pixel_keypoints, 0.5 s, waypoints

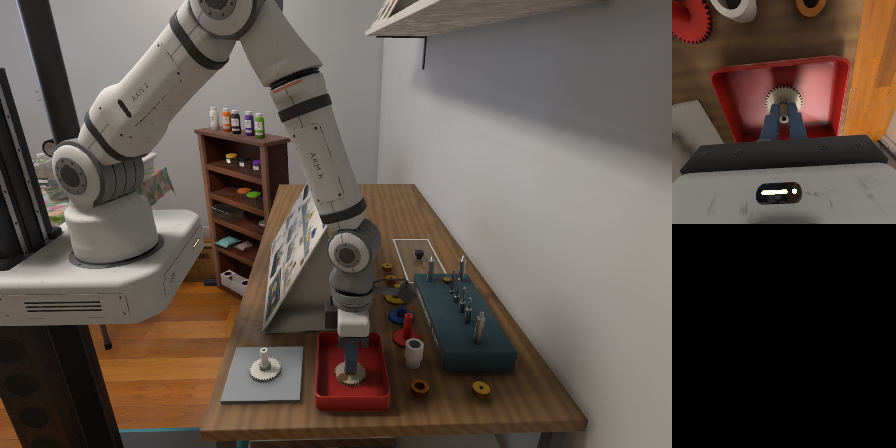R 26 237 685, -1 92 39, 0 39 -92, 11. Base. Camera 1324, 1 -92 -39

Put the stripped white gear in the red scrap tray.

R516615500513687510514715490 B500500500
